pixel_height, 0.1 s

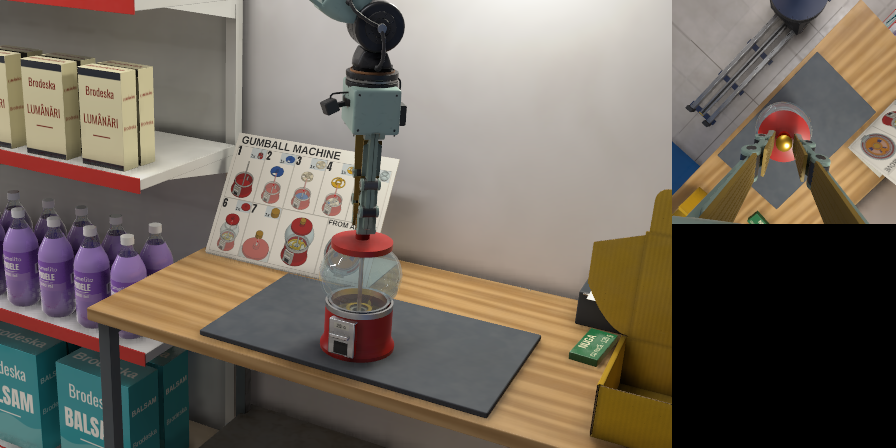R 72 517 1510, 0 100 0, -16 0 99, 36. Camera 789, 1 33 94, 100 -4 0

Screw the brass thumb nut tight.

R363216271500499500500
